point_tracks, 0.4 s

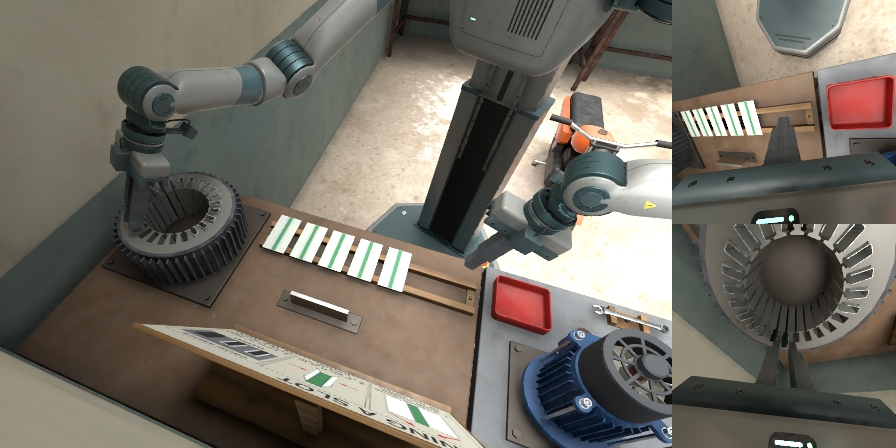R -406 -9 681, -39 79 48, 65 60 -47, 17. L 272 74 676, -32 50 80, 86 50 3, 0. Base. Camera 670, 2 -63 -77
0: (139.0, 166.8, 0.624)
1: (129.0, 213.2, 0.690)
2: (135.8, 224.2, 0.673)
10: (516.9, 231.2, 0.580)
11: (476.0, 262.7, 0.677)
12: (467.4, 257.7, 0.676)
base: (0.000, 0.000, 0.000)

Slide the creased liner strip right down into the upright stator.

0: (135.9, 152.4, 0.604)
1: (125.9, 201.6, 0.670)
2: (132.8, 212.7, 0.652)
10: (516.9, 231.3, 0.580)
11: (476.0, 262.8, 0.677)
12: (467.4, 257.8, 0.676)
